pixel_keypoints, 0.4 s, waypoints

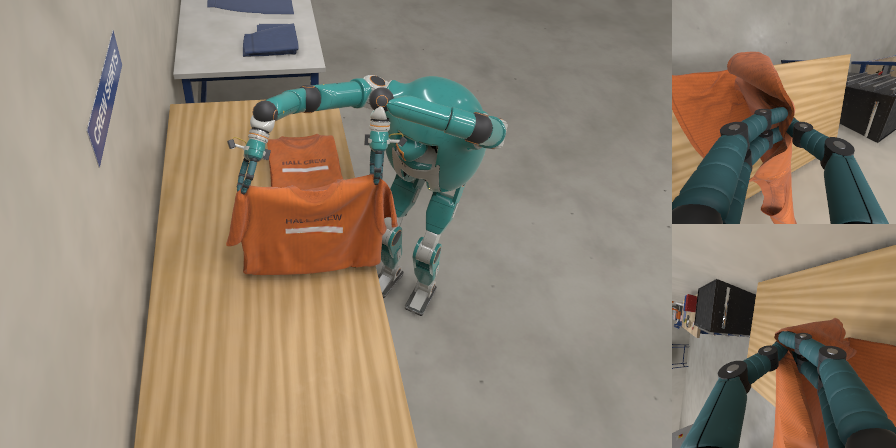R -271 -104 1752, -27 96 -2, -32 -7 94, 0, tips 0 -4 145, 12 2 147, -12 4 147. L 122 -136 1789, -4 95 30, -1 30 -95, 0, tips 0 7 145, 12 -4 147, -12 -2 147. Base. Camera 2375, 3 -70 -72

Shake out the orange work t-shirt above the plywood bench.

R419388500t500529480i500477486m500476486 L542372501539432501539430501t500472482i500524486m500523486 B501501500
